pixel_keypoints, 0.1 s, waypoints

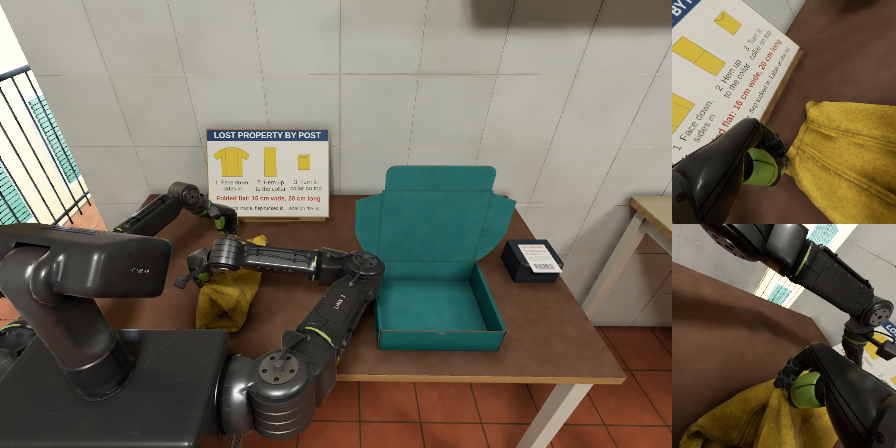R -349 156 967, -14 72 68, -73 -54 42, 0, tips 14 55 118, 22 49 123, 4 58 126, -13 49 122, -27 52 109. L -347 39 1190, -2 82 57, -62 44 -66, 0, tips 14 -50 120, 20 -58 125, 4 -53 123, -13 -52 122, -28 -53 109. Base. Camera 1572, -1 -80 -60

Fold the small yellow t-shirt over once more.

R360549515367597513363591512t507523483i498484491m501485493r500500500l500501500 L387469499390519500395515500t507471480i500524489m501508496r500500500 B500500500
